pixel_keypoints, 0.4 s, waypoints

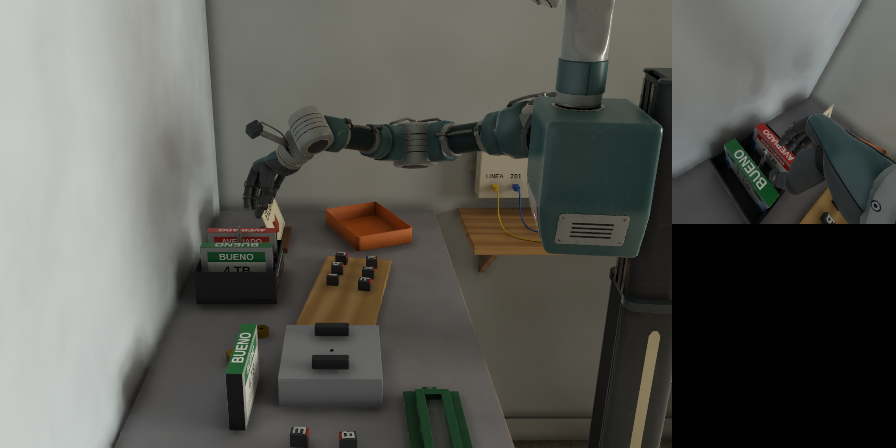R -166 -36 1467, -32 92 24, -42 -37 83, 38, tips 15 20 125, 21 73 126, 4 73 125, -12 74 122, -28 76 109. Base. Camera 690, -1 -93 -37

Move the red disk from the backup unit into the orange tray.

R435399531412482532413466538t500500500i500500500m500501500r500500500l500500500
